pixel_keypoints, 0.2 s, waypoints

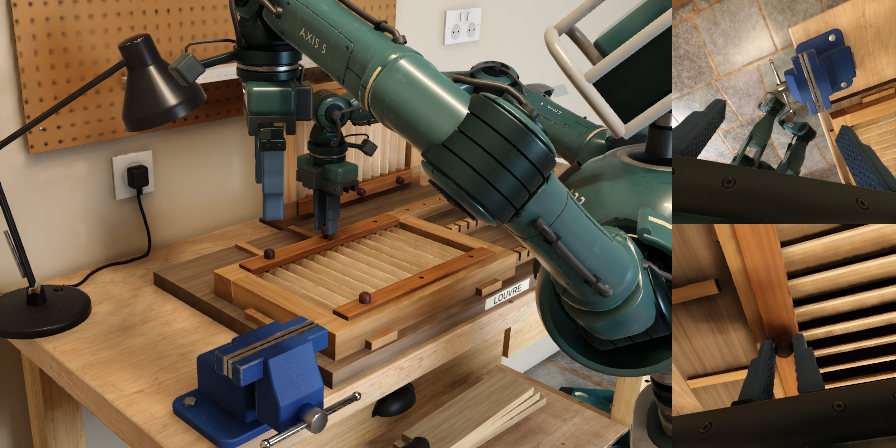R -18 1 1433, -2 93 36, 69 27 -67, 19. L -72 -38 863, -2 93 36, -15 -35 92, 110. Base. Camera 621, 2 -93 -36

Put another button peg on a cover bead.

R490397498480488501500500495 L431280500 B500500500
